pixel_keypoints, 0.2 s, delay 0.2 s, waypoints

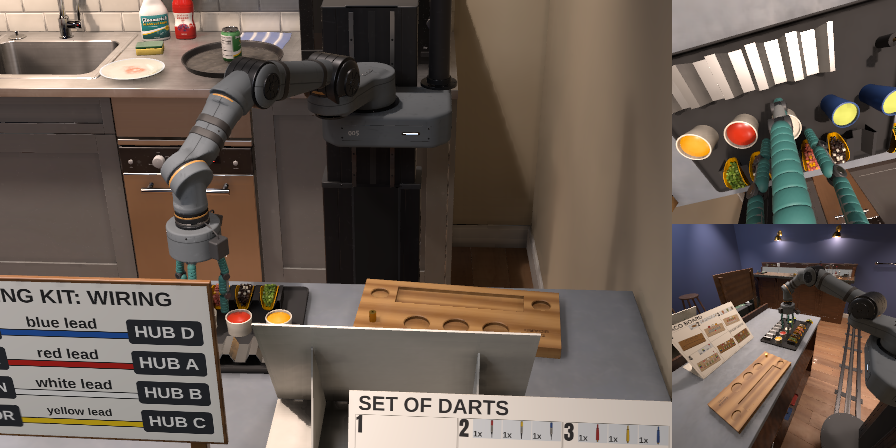R -258 171 1788, 3 88 47, -91 22 -35, 69. Base. Camera 1917, -3 -88 -48

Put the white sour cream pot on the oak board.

R362555503389626502346643502
